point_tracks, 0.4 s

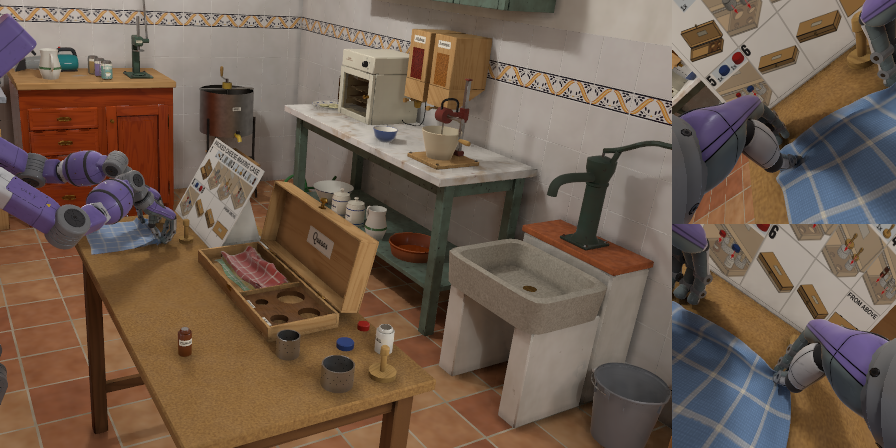R -554 45 2193, -9 93 35, 88 -9 47, 0, tips 17 34 124, 21 47 125, 4 44 124, -13 47 121. L -634 -16 2339, -8 93 35, -89 9 -44, 28, tips 15 -25 125, 21 -70 126, 4 -66 125, -13 -65 122. Base. Camera 877, 8 -93 -35
0: (161.6, 201.6, 2.151)
1: (158.4, 237.4, 2.188)
2: (164.7, 236.7, 2.198)
3: (0.017, 0.034, 0.124)
4: (0.021, 0.047, 0.125)
5: (0.004, 0.044, 0.124)
6: (-0.013, 0.047, 0.121)
10: (148.2, 184.7, 2.296)
11: (141.6, 218.9, 2.328)
12: (155.8, 217.7, 2.349)
13: (0.015, -0.025, 0.125)
14: (0.021, -0.070, 0.126)
15: (0.004, -0.066, 0.125)
16: (-0.013, -0.065, 0.122)
base: (0.000, 0.000, 0.000)

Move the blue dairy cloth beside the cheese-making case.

0: (161.8, 202.0, 2.152)
1: (158.7, 237.7, 2.189)
2: (164.9, 237.1, 2.199)
3: (0.019, 0.066, 0.110)
4: (0.018, 0.029, 0.116)
5: (0.005, 0.037, 0.120)
6: (-0.013, 0.048, 0.121)
10: (148.3, 186.2, 2.298)
11: (144.5, 220.0, 2.334)
12: (152.5, 219.4, 2.346)
13: (0.015, -0.027, 0.124)
14: (0.021, -0.059, 0.125)
15: (0.004, -0.058, 0.125)
16: (-0.013, -0.057, 0.122)
